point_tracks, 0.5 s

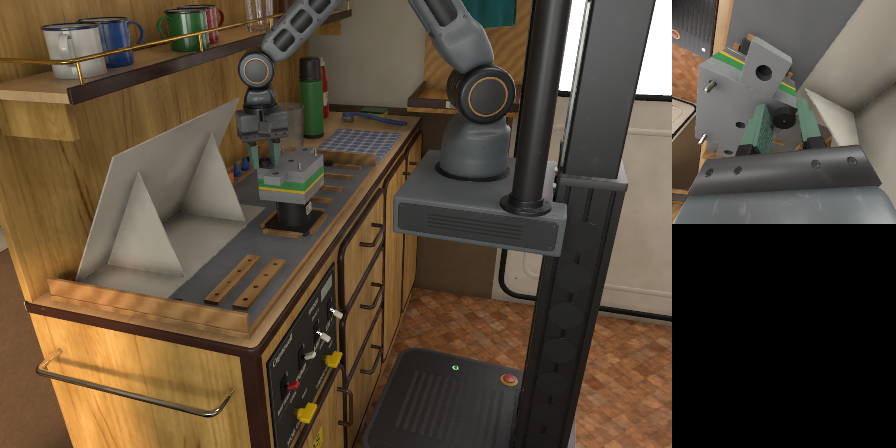R -149 -134 1125, 2 90 44, -93 17 -32, 32. Base. Camera 1341, -2 -90 -44
0: (259.1, 101.6, 1.072)
1: (275.7, 157.2, 1.134)
2: (251.3, 160.6, 1.117)
base: (0.000, 0.000, 0.000)

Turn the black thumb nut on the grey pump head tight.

0: (259.1, 101.5, 1.072)
1: (272.9, 157.7, 1.131)
2: (254.3, 159.9, 1.120)
